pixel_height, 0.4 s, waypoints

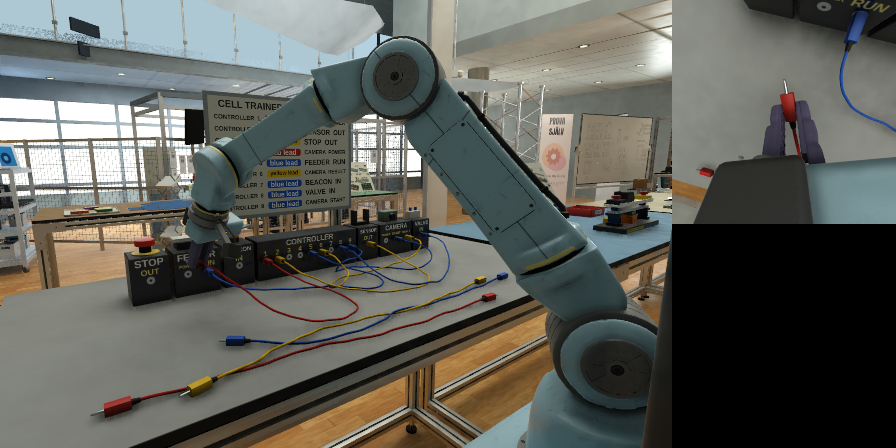R -266 184 691, -39 89 22, 51 1 86, 12. Base. Camera 293, 0 17 99, 100 1 0

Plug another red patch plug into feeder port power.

R190271075501534500488
